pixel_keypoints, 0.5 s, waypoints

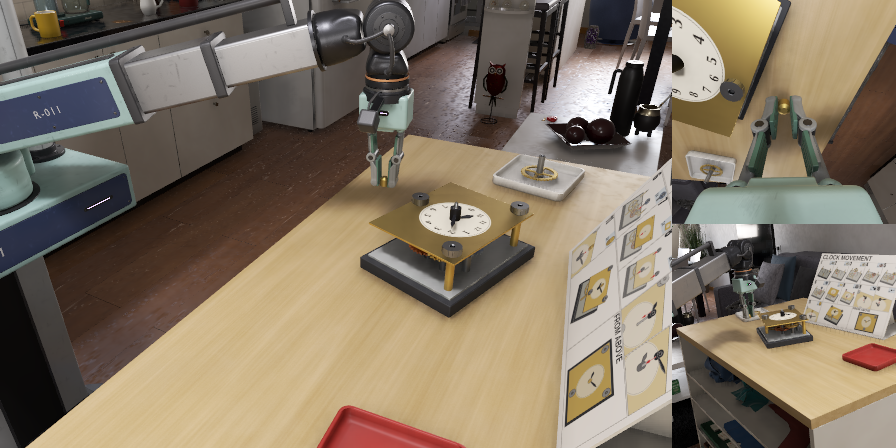R 77 -77 883, 2 87 49, -95 -13 27, 14. Base. Camera 489, -1 -87 -50

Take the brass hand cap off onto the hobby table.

R540395563544496561532493557 B500500500
